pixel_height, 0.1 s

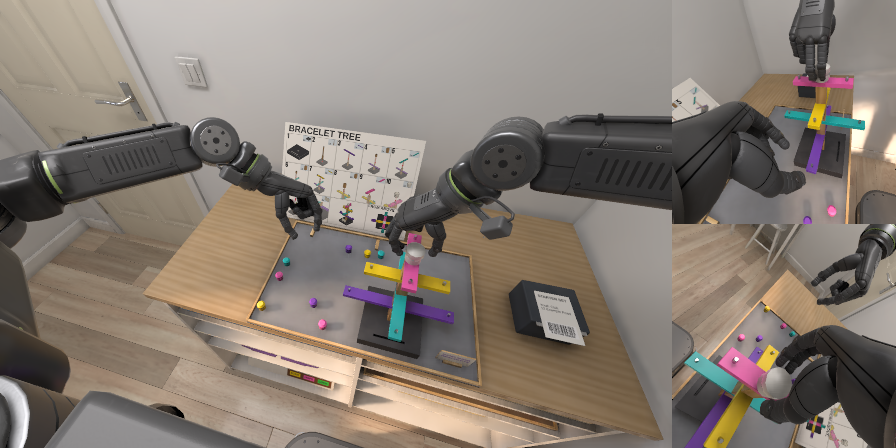R 134 368 279, 18 98 -5, -93 19 30, 39, tips 13 13 105, 20 65 105, 5 65 105, -8 34 55, -18 33 49. L -57 376 330, 22 87 -45, -91 1 -42, 17, tips 13 -19 105, 13 -61 106, 5 -36 62, -8 -34 56, -18 -33 50. Base. Camera 674, 0 74 67, 100 0 0

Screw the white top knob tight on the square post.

R415248306499436501500t500500500m500500500r500500500l500500501 L303228299500500500500t500500500i500500500m500500500r500500500l500500500 B500500500
